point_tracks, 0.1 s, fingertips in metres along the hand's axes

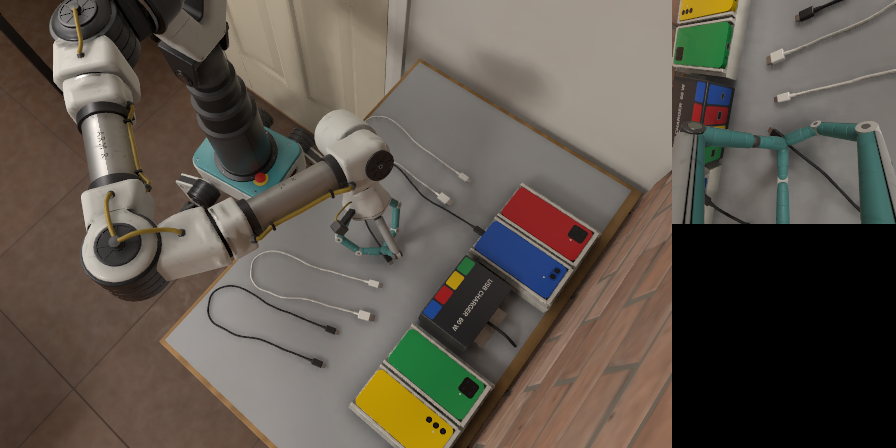R 98 68 993, 29 69 66, -41 -54 74, 0, tips 0 -3 164, 8 2 166, -8 2 166. Camera 955, -6 -36 -93
0: (370.5, 214.8, 0.913)
1: (388.2, 261.2, 0.986)
2: (383.1, 255.1, 1.000)
3 thumb: (0.000, -0.003, 0.164)
4 index: (0.008, 0.002, 0.166)
5 middle: (-0.008, 0.002, 0.166)

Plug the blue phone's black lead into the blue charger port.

0: (371.3, 213.7, 0.900)
1: (389.2, 260.9, 0.973)
2: (384.0, 254.7, 0.987)
3 thumb: (0.000, 0.001, 0.162)
4 index: (-0.002, -0.001, 0.161)
5 middle: (0.003, -0.001, 0.161)
